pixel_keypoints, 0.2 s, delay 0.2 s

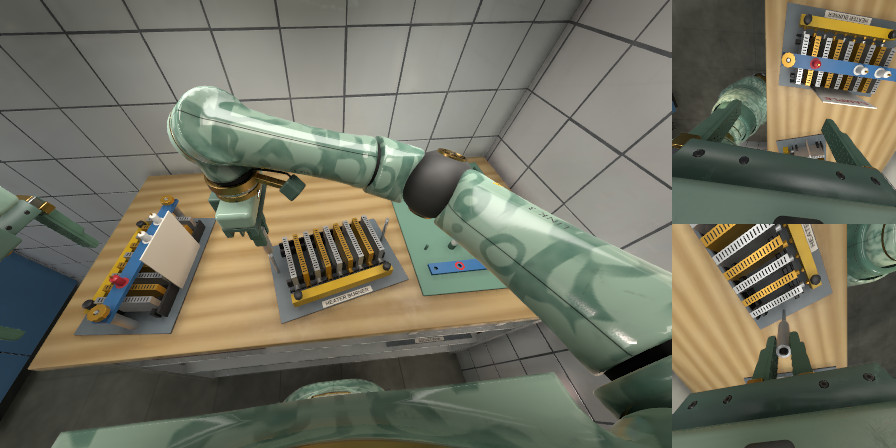R -141 20 422, 0 61 79, 8 79 -61, 17. L -363 72 283, 0 60 80, 8 -80 60, 110. Base. Camera 517, 0 -61 -79

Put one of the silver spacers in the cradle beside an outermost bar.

R409461549428518527427531552 L105499500 B500500500
